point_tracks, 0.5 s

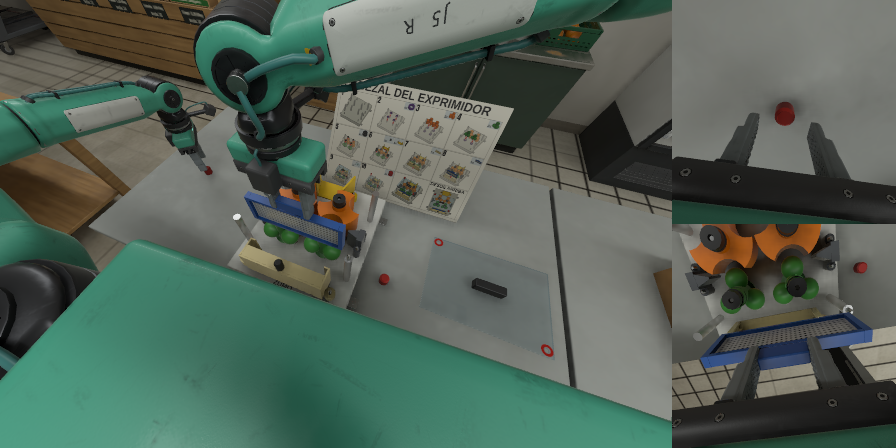R -71 -31 373, 0 54 84, 92 33 -21, 49. L -428 -201 741, 0 54 84, 36 79 -50, 52. Base. Camera 1387, 0 -54 -84
0: (273.8, 141.2, 0.272)
1: (272.0, 197.3, 0.380)
2: (310.0, 210.5, 0.366)
10: (179.6, 126.2, 0.640)
11: (201.5, 167.3, 0.723)
12: (199.9, 152.6, 0.759)
base: (0.000, 0.000, 0.000)

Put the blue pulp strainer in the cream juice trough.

0: (255.9, 188.2, 0.315)
1: (261.0, 227.4, 0.422)
2: (289.7, 238.6, 0.410)
10: (179.7, 126.2, 0.640)
11: (201.6, 167.3, 0.723)
12: (199.9, 152.5, 0.759)
